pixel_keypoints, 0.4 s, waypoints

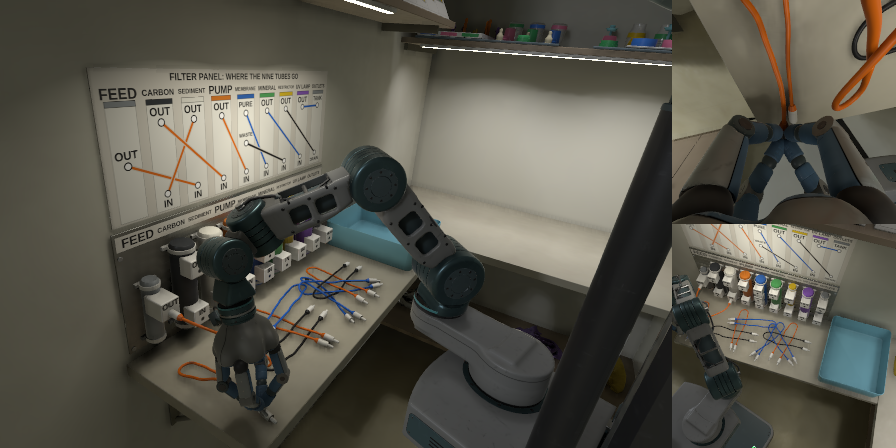R -133 307 684, 17 96 21, 98 -16 -6, 5, tips 0 -15 155, 14 0 155, 0 9 152, -9 0 152. Base. Camera 1472, 8 -91 -40

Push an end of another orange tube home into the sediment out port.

R437650525430735539439742527t500529479i458500462m500464466r536500466 B500500500
